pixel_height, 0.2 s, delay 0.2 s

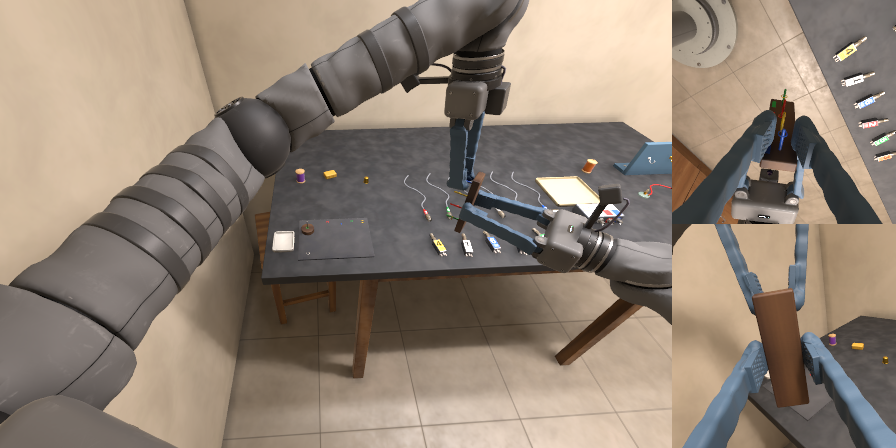R 243 358 419, -81 -1 58, 58 0 81, 32. L 213 311 441, 13 99 -9, 57 0 82, 16. Camera 631, 0 69 72, 100 0 0

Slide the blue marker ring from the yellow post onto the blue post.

R473205273500500500489 L460176320
